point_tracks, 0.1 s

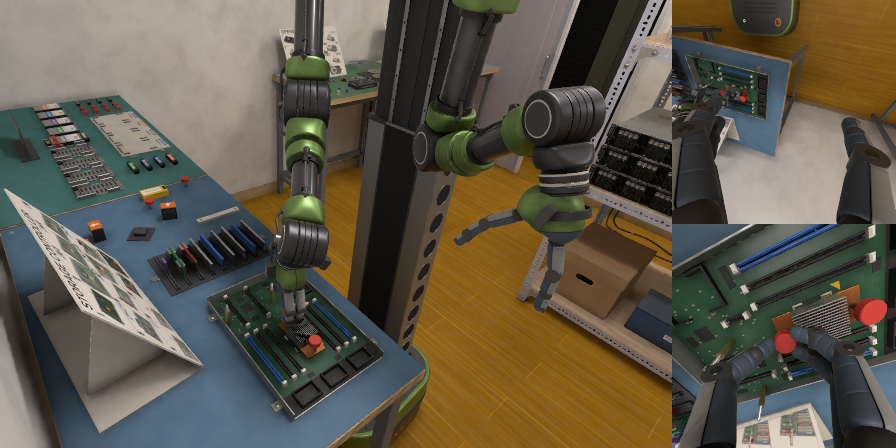R -100 180 867, -7 83 55, 40 53 -75, 15, tips 0 -17 145, 12 15 146, -12 15 146. L 258 68 637, -38 73 57, 64 65 -42, 126, tips 0 75 145, 12 -74 147, -12 -74 147. Base. Camera 702, 7 -82 -57
0: (288.1, 264.3, 0.800)
1: (284.9, 302.7, 0.880)
2: (290.1, 314.0, 0.854)
3: (0.000, -0.017, 0.145)
4: (0.012, 0.015, 0.146)
5: (-0.012, 0.015, 0.146)
10: (553.4, 208.6, 0.569)
11: (540.7, 301.0, 0.607)
12: (464.9, 235.6, 0.668)
13: (0.000, 0.075, 0.145)
14: (0.012, -0.074, 0.147)
15: (-0.012, -0.074, 0.147)
base: (0.000, 0.000, 0.000)

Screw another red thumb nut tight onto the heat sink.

0: (288.9, 264.4, 0.800)
1: (289.9, 304.5, 0.876)
2: (286.6, 311.2, 0.859)
3: (0.000, -0.002, 0.139)
4: (0.012, 0.004, 0.142)
5: (-0.012, 0.006, 0.142)
10: (553.3, 208.6, 0.569)
11: (540.6, 301.0, 0.607)
12: (464.8, 235.6, 0.668)
base: (0.000, 0.000, 0.001)
